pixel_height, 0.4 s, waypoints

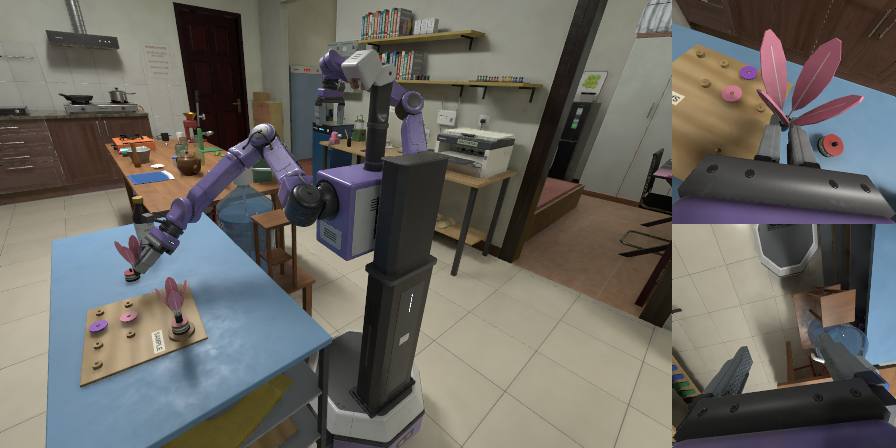R -19 147 1285, 0 100 0, -79 0 -61, 94. L -558 517 753, -50 65 -58, -76 0 65, 15. Base. Camera 604, 2 42 91, 100 -4 0

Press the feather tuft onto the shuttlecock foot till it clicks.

R329121457 L134265090499521501485 B500500500
